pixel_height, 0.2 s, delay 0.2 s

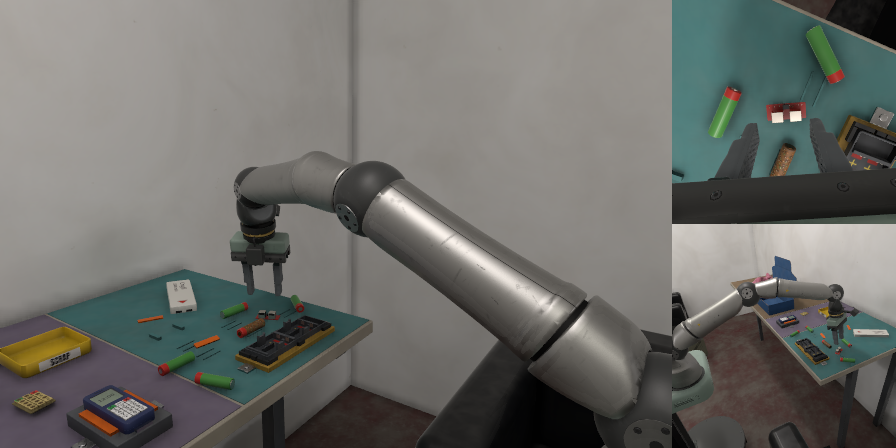R -150 367 972, 3 98 17, 99 0 -14, 48. Base. Camera 436, 0 23 97, 100 0 0

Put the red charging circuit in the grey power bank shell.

R266300040500501501500
